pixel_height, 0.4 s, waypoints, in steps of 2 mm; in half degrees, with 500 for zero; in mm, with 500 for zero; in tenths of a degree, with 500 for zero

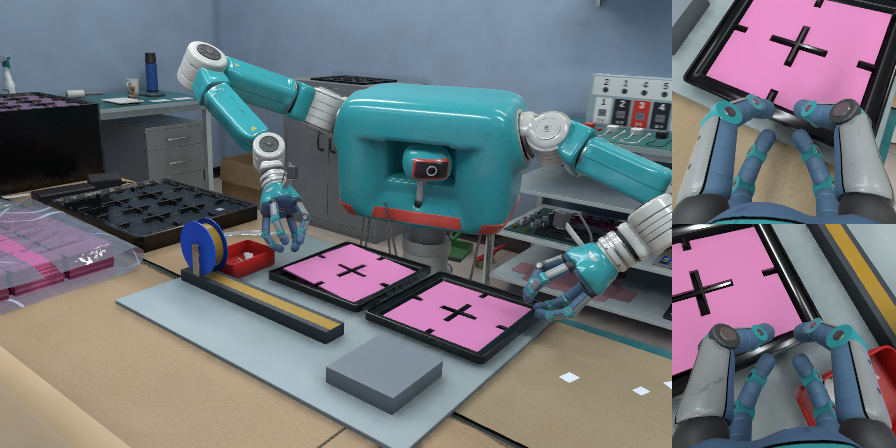R -81 403 1112, 25 67 -70, -89 45 10, 27, tips 0 -20 123, 20 0 123, 0 20 123, -20 0 123. L 326 408 878, -74 66 13, -25 -45 86, 27, tips 0 20 123, 20 0 123, 0 -20 123, -20 0 123. Base. Camera 1219, 1 31 95, 100 -2 0

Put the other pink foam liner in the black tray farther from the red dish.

R288241408501500500501i501500500m500500500r500500500 L537300406500500499501t500500500i500500500m500500500r500500499 B499500500
